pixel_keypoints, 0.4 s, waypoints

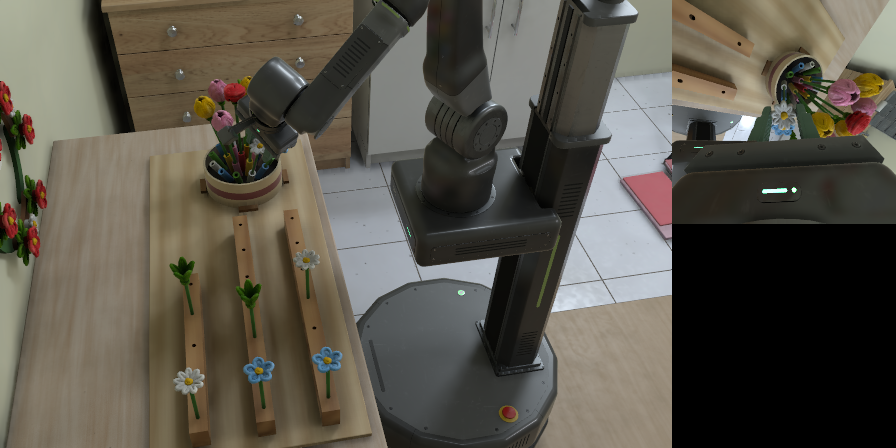R -139 -143 1354, -21 31 93, -65 -75 10, 34. Base. Camera 1030, 0 -72 -69

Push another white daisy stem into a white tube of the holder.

R430351520430406519414378518 B500500500
